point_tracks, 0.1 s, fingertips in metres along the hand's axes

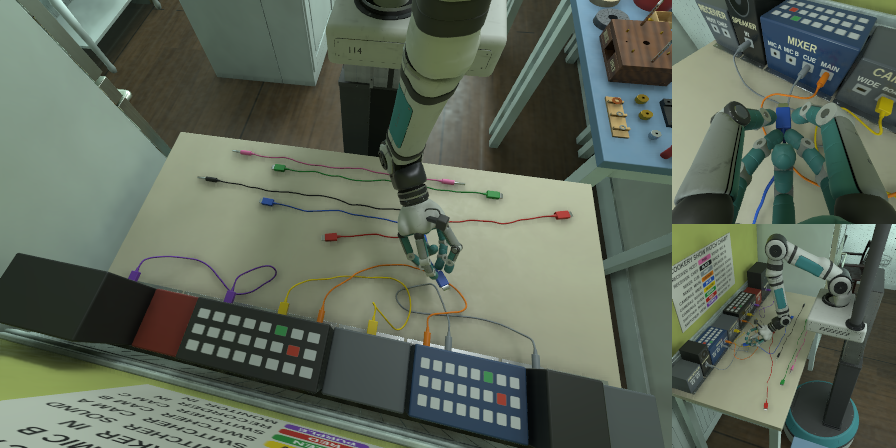R 214 91 650, 34 92 19, -67 9 74, 22, tips 0 -28 146, 27 -9 147, 5 7 145, 12 -17 93, -8 -3 145. Base. Camera 735, -7 -41 -91
0: (418.2, 213.7, 0.628)
1: (443.1, 265.5, 0.635)
2: (425.3, 265.2, 0.666)
3 thumb: (0.000, -0.028, 0.146)
4 index: (0.027, -0.009, 0.147)
5 middle: (0.005, 0.007, 0.145)
6 ring: (0.012, -0.017, 0.093)
7 little: (-0.008, -0.003, 0.145)
base: (0.000, 0.000, 0.000)

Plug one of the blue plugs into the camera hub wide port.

0: (415.0, 218.8, 0.627)
1: (431.5, 273.9, 0.634)
2: (416.4, 271.3, 0.664)
3 thumb: (0.000, -0.028, 0.147)
4 index: (0.027, -0.009, 0.146)
5 middle: (-0.002, 0.001, 0.140)
7 little: (-0.001, 0.002, 0.140)
